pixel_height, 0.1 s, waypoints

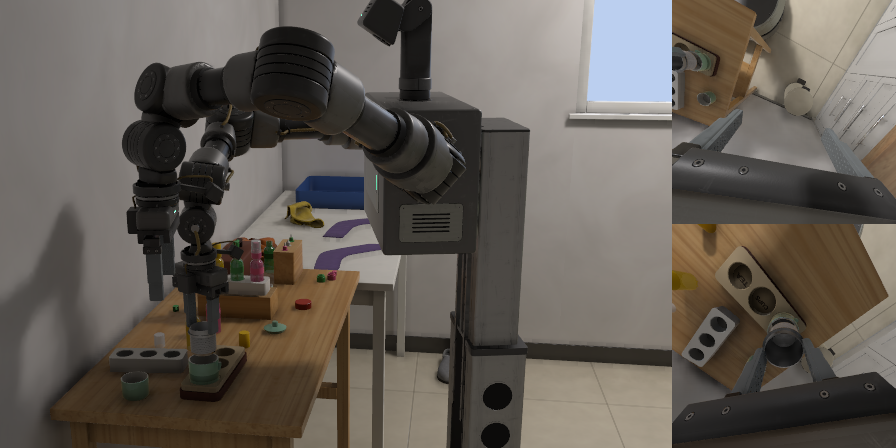R -268 586 1441, 0 100 0, 80 0 -60, 50. L -269 388 1137, 0 100 0, 7 0 -100, 110. Camera 733, 0 26 97, 100 0 0

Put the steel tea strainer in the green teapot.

R201329134500500500490 L161278345
